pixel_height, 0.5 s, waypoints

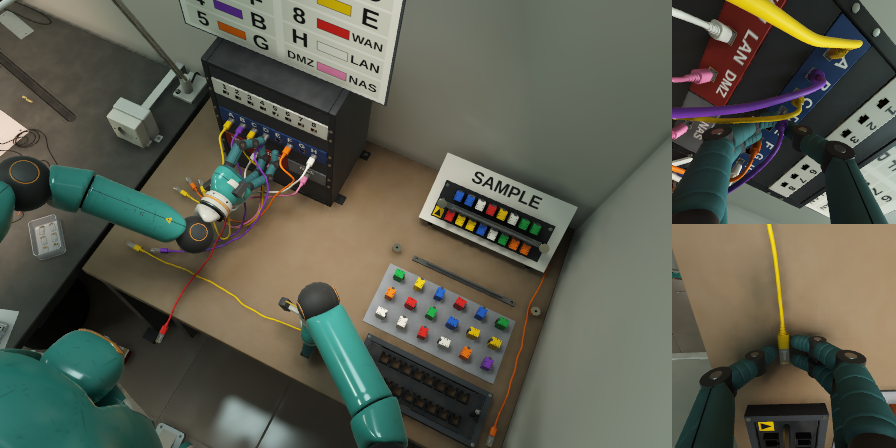R -2 1155 290, -1 100 0, 43 1 90, 14, tips 0 -16 144, 12 15 146, -12 15 145. L -123 967 643, 49 -1 87, -50 -82 27, 11, tips 0 6 145, 12 -12 143, -12 -33 146. Base. Camera 1171, 3 90 43, 100 -3 0

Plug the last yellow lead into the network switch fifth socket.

R316336015500500500486t500509497i500493498m500492498 L261139204503504497489t500485492i500522488m500500500 B500500500
